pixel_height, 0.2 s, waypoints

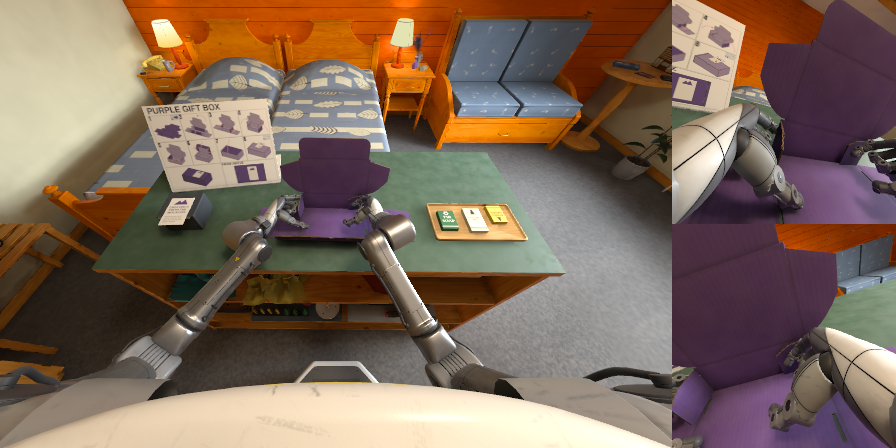R 47 584 496, -70 64 31, 41 0 91, 41, tips 12 11 130, 16 90 132, 7 47 80, -10 44 71. L -110 595 510, 82 51 25, 15 23 -96, 66, tips 10 2 134, 15 -112 134, 7 -47 71, -11 -46 63. Base. Head 0 52. Camera 629, 0 80 61, 100 0 0

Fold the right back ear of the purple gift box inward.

R353206085503489489487t502508492i500492491m500500500r500499500 L304213022503500502485t499496501i501508503m500500500 B500500500
